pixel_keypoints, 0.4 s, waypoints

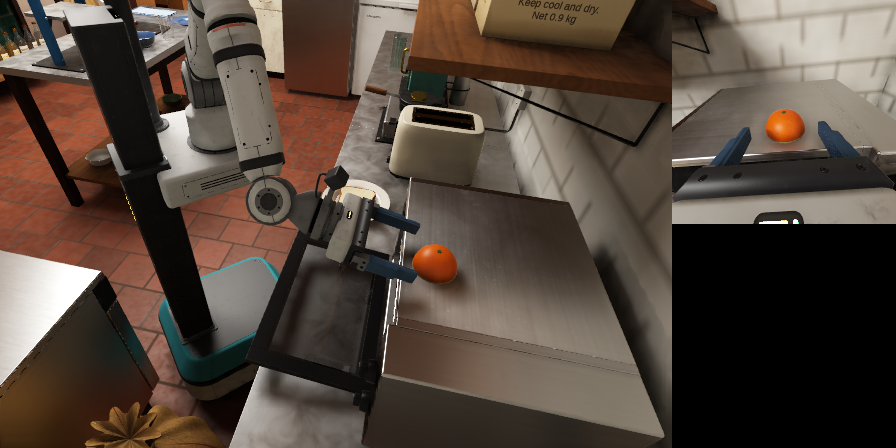R 114 39 592, 94 34 5, -20 65 -74, 96. Camera 1525, 5 -74 -67

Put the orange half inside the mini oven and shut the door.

R525510502597512501597591501
